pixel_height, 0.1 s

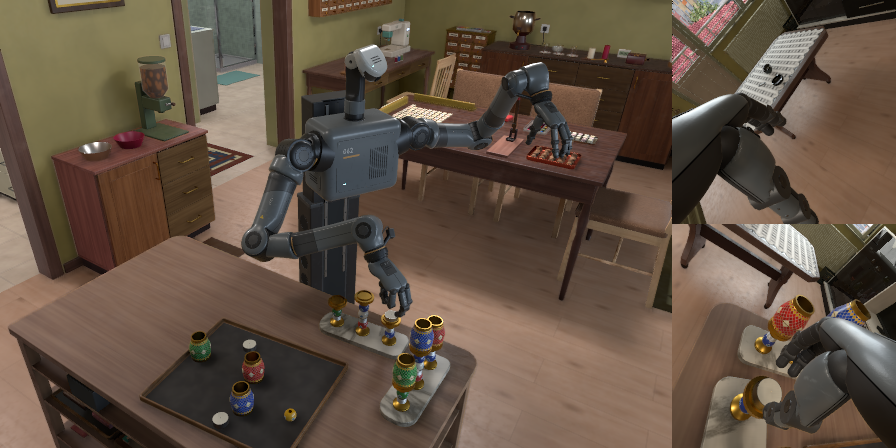R 169 877 1129, -1 100 1, 62 1 -79, 43, tips 16 17 124, 26 76 124, 6 76 125, -13 40 67. L 653 571 1534, 0 100 0, -49 0 87, 96, tips 17 13 122, 29 -106 123, 6 -107 125, -18 -107 121. Camera 1020, 1 49 87, 100 -2 0

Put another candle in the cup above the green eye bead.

R388300161500498500502t500500500i500501500m500502500r500500500 L543146449
